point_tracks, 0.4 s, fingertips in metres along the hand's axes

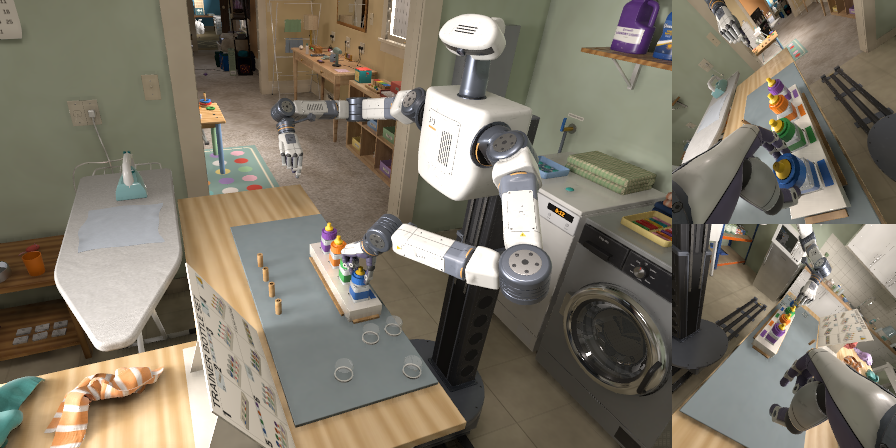R -145 -186 1584, -4 87 50, 35 48 -81, 16, tips 15 25 124, 15 69 126, 6 43 74, -10 40 66, -22 39 59. L 68 141 1234, -4 87 49, 53 44 -73, 42, tips 15 -17 124, 24 -75 125, 6 -75 125, -10 -42 57, -22 -41 51. Base. Camera 866, 4 -86 -50
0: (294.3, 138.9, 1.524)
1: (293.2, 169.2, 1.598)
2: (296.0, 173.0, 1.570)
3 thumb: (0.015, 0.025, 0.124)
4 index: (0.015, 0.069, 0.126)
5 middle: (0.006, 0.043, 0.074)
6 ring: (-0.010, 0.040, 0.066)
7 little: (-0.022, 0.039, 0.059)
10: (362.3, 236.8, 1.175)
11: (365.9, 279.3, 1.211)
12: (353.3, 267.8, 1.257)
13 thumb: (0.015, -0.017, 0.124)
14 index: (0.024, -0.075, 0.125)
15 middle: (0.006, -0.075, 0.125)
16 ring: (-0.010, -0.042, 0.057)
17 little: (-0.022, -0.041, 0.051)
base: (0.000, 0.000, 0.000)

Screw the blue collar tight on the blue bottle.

0: (294.2, 139.0, 1.525)
1: (293.1, 169.2, 1.599)
2: (295.9, 173.0, 1.570)
4 index: (0.015, 0.068, 0.126)
7 little: (-0.021, 0.039, 0.058)
10: (362.6, 237.3, 1.175)
11: (357.2, 278.6, 1.215)
12: (361.7, 269.1, 1.255)
13 thumb: (0.016, -0.035, 0.121)
14 index: (0.023, -0.065, 0.123)
15 middle: (0.006, -0.067, 0.123)
16 ring: (-0.010, -0.042, 0.056)
17 little: (-0.021, -0.041, 0.051)
